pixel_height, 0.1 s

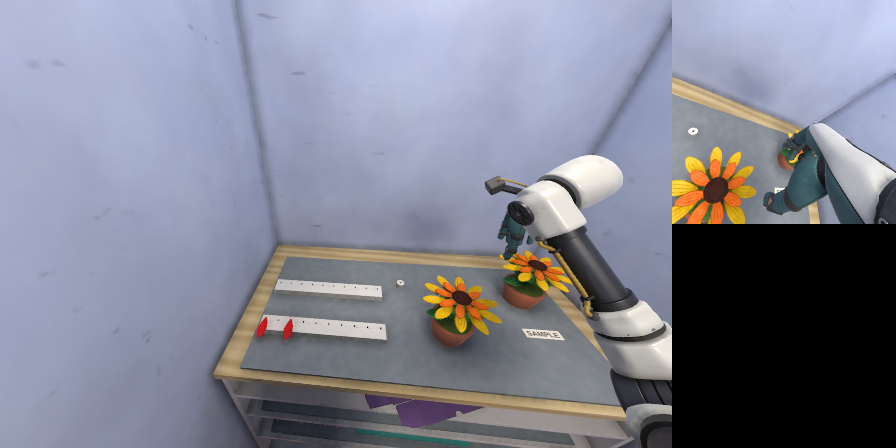R 410 326 434, 0 100 1, 43 -1 90, 62, tips 16 7 125, 18 92 128, 4 76 122, -11 61 116, -24 48 99. Base. Head -10 31. Camera 678, 0 53 85, 100 0 0

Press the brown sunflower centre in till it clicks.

R505243352500500500534t499481498i502513496m500529503r499539508l495553506 B500500500 E500500
